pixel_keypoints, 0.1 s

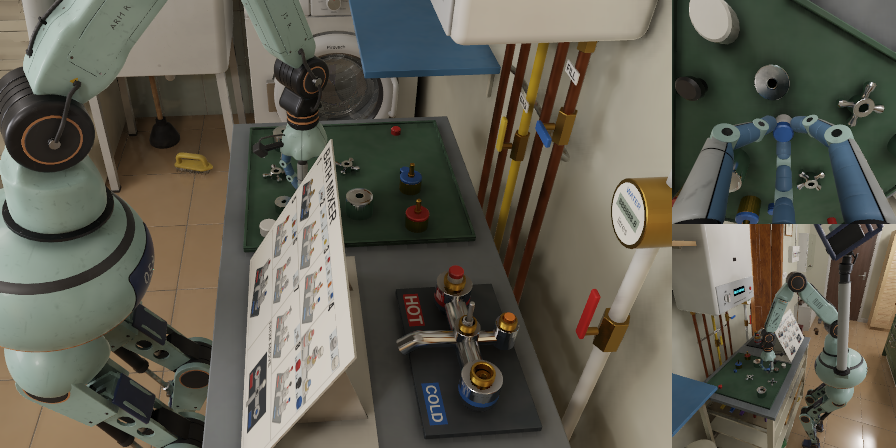R -61 -77 1270, 0 75 66, 4 -66 75, 20, tips 0 -18 147, 15 9 147, -17 9 147. Base. Camera 827, 0 -75 -66

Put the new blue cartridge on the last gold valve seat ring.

R474353485474435490475424481t500509494i487492492m513493493 B500500500
